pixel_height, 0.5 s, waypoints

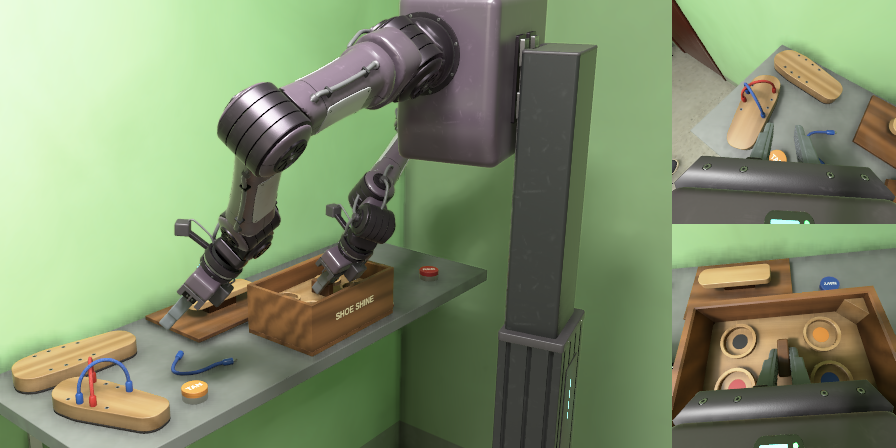R -30 641 1574, -49 78 40, 64 0 77, 15. L -282 578 1280, -66 75 11, 16 0 99, 29. Base. Camera 729, 0 31 95, 100 0 0

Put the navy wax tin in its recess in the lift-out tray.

R322285086500500500512 L171316151
